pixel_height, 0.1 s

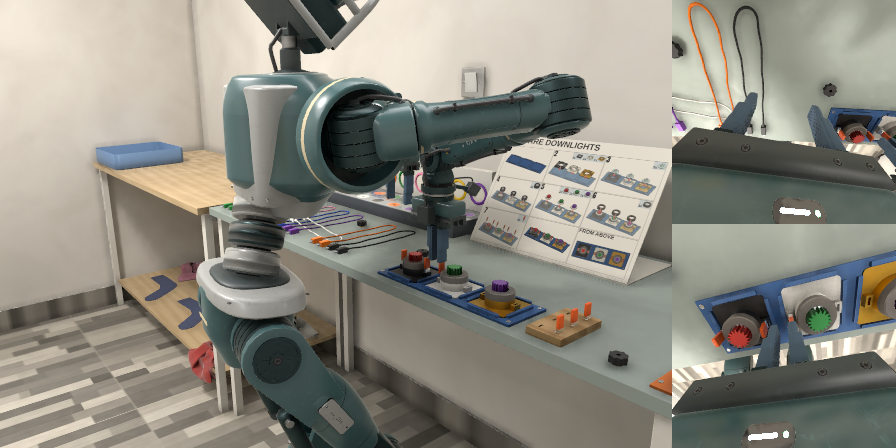R 202 391 1162, 1 100 0, 59 -1 -81, 13. L 150 326 1438, -1 100 0, 44 0 -90, 70. Base. Camera 456, -1 26 96, 100 3 0

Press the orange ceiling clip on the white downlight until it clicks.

R436260052500500500500 L398196130 B500500500
